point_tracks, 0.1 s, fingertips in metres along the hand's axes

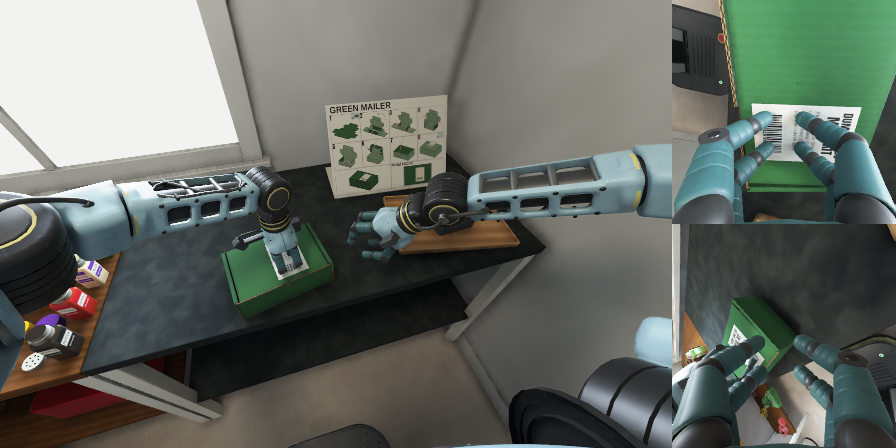R 65 42 590, -51 36 78, 73 66 17, 28, tips 19 -27 131, 19 18 131, -19 18 132, -19 -27 131. L -122 88 626, 0 67 74, -47 -65 60, 22, tips 18 19 131, 19 -19 131, -19 -19 131, -19 19 131. Base. Head -15 47. Camera 612, 0 -68 -73
0: (400.9, 222.0, 0.496)
1: (355.9, 234.4, 0.586)
2: (370.9, 248.2, 0.594)
3 thumb: (0.019, -0.027, 0.131)
4 index: (0.019, 0.018, 0.131)
5 middle: (-0.019, 0.018, 0.132)
6 ring: (-0.019, -0.027, 0.131)
10: (276.1, 226.5, 0.537)
11: (281.4, 253.3, 0.638)
12: (287.5, 266.2, 0.613)
13 thumb: (0.018, 0.019, 0.131)
14 index: (0.019, -0.019, 0.131)
15 middle: (-0.019, -0.019, 0.131)
16 ring: (-0.019, 0.019, 0.131)
base: (0.000, 0.000, 0.000)
head: (-0.261, 0.820)

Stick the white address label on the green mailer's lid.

0: (400.8, 222.0, 0.497)
1: (355.9, 234.4, 0.586)
2: (370.9, 248.2, 0.594)
3 thumb: (0.019, -0.026, 0.131)
5 middle: (-0.019, 0.018, 0.131)
6 ring: (-0.019, -0.027, 0.130)
10: (276.5, 228.3, 0.540)
11: (281.8, 255.0, 0.640)
12: (288.0, 268.1, 0.614)
14 index: (0.019, -0.019, 0.132)
15 middle: (-0.019, -0.019, 0.132)
